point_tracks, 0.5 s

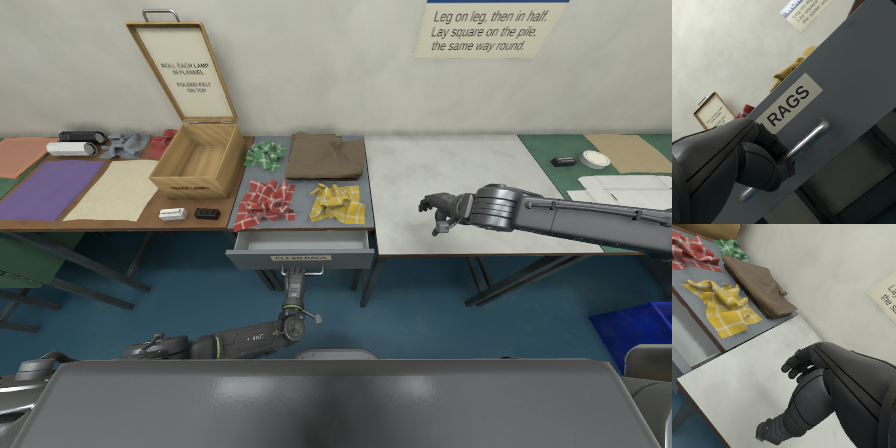R 245 -10 592, -1 53 85, -21 -83 52, 64, tips 12 1 105, 17 77 105, 3 77 105, -11 78 102, -23 76 91. L -115 176 778, 0 -14 99, 0 99 14, 0, tips 14 -39 102, 18 -47 104, 4 -45 104, -10 -48 102, -23 -53 92. Base. Head 0 56. Camera 1407, 0 -56 -83
0: (447.6, 189.3, 0.490)
1: (434.8, 232.6, 0.570)
2: (421.4, 206.5, 0.614)
3: (0.012, 0.001, 0.105)
4: (0.017, 0.077, 0.105)
5: (0.003, 0.077, 0.105)
6: (-0.011, 0.078, 0.102)
7: (-0.023, 0.076, 0.091)
10: (295.9, 288.5, 0.659)
11: (301.8, 276.3, 0.779)
12: (301.7, 270.8, 0.776)
13: (0.014, -0.039, 0.102)
14: (0.018, -0.047, 0.104)
15: (0.004, -0.045, 0.104)
16: (-0.010, -0.048, 0.102)
17: (-0.023, -0.053, 0.092)
base: (0.000, 0.000, 0.000)
head: (-0.003, 0.978)

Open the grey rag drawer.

0: (447.9, 189.5, 0.489)
1: (435.0, 232.9, 0.570)
2: (421.6, 206.7, 0.613)
3: (0.013, 0.001, 0.104)
4: (0.017, 0.078, 0.105)
5: (0.003, 0.078, 0.105)
6: (-0.011, 0.077, 0.102)
7: (-0.023, 0.079, 0.090)
10: (294.0, 309.6, 0.624)
11: (300.5, 293.2, 0.744)
12: (300.3, 287.5, 0.741)
13: (0.019, -0.072, 0.077)
14: (0.016, -0.027, 0.094)
15: (0.004, -0.038, 0.100)
16: (-0.010, -0.044, 0.100)
17: (-0.023, -0.049, 0.091)
head: (-0.005, 0.978)
